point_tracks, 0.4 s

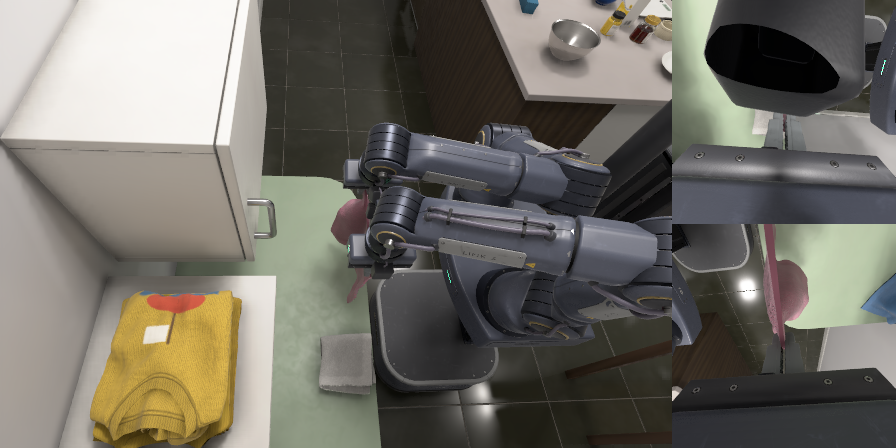R 62 -78 828, -10 19 98, -100 -2 -10, 3. L 68 89 728, -9 44 89, 100 1 10, 3. Base. Camera 1735, 9 -51 -85
0: (373.5, 170.1, 0.710)
1: (367.9, 188.0, 0.829)
2: (357.7, 187.7, 0.827)
10: (382.4, 245.0, 0.620)
11: (375.5, 268.8, 0.729)
12: (364.0, 268.8, 0.726)
base: (0.000, 0.000, 0.000)

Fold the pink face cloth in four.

0: (372.9, 169.3, 0.712)
1: (366.8, 187.3, 0.830)
2: (357.9, 187.1, 0.828)
10: (382.6, 244.1, 0.621)
11: (375.0, 268.1, 0.729)
12: (364.9, 268.1, 0.727)
